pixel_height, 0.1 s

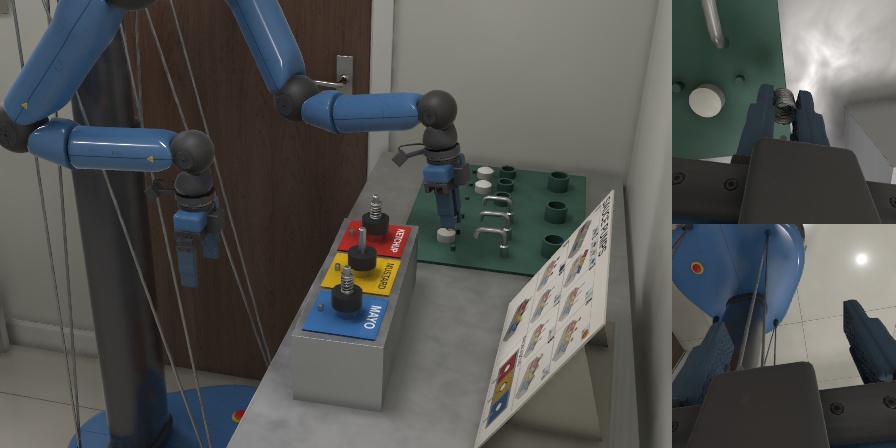R -240 833 1405, 0 100 0, -25 0 -97, 94. L 232 819 1566, 17 98 -10, -51 0 -86, 19. Base. Camera 925, 0 47 88, 100 -1 0

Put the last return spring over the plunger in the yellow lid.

R199264092 L440213135500503501481 B500500500
